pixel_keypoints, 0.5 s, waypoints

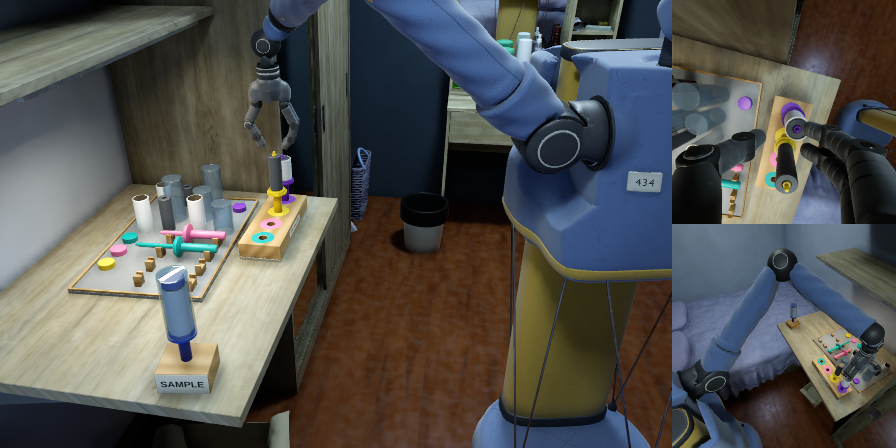R -172 -231 1623, 2 87 49, 100 -2 -2, 45, tips 0 -35 176, 15 33 178, -15 33 178. Base. Camera 1658, -2 -88 -48

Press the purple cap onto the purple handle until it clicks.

R412312503405372512426378493t500500500i500500500m500501500 B500500500
